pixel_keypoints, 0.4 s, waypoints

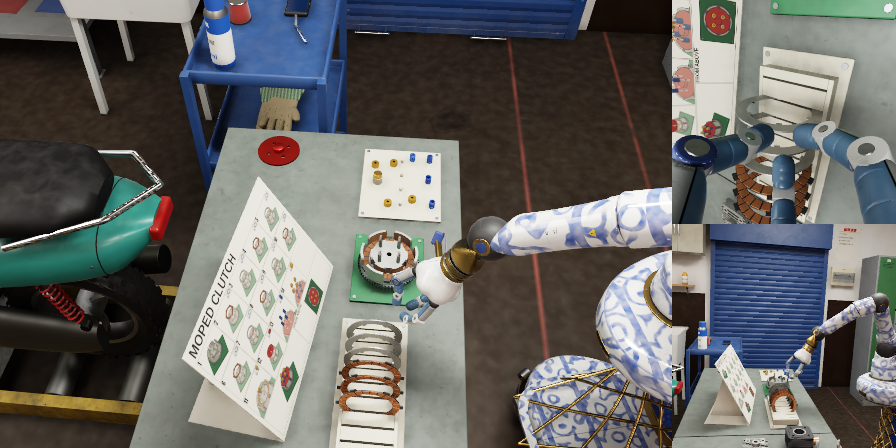R 133 158 1253, -48 53 70, 75 66 1, 18, tips 0 -17 147, 14 8 147, -15 8 146. Base. Camera 1212, -1 -65 -76

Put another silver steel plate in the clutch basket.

R600582502558622499569639497t500500500i501500500m500500500 B500500500
